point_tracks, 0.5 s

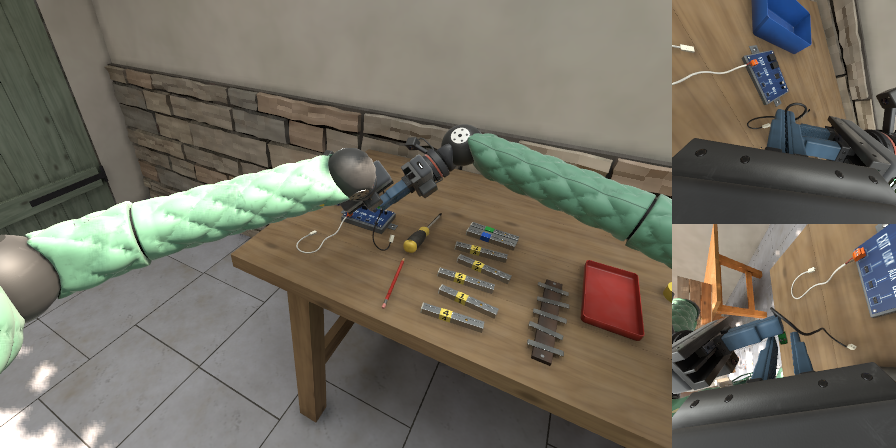R 108 -48 831, -80 58 17, 33 19 92, 20. L 82 -60 833, 27 12 95, 80 -58 -15, 1. Camera 575, 0 -82 -57
0: (427.3, 169.2, 0.811)
1: (380.9, 199.3, 0.813)
2: (384.6, 203.6, 0.850)
10: (360.0, 184.4, 0.719)
11: (374.9, 193.4, 0.832)
12: (367.3, 199.0, 0.835)

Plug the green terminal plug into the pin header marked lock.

0: (425.6, 170.6, 0.812)
1: (380.2, 201.8, 0.823)
2: (382.1, 203.9, 0.841)
10: (360.0, 184.4, 0.719)
11: (374.7, 193.5, 0.831)
12: (367.4, 198.8, 0.835)
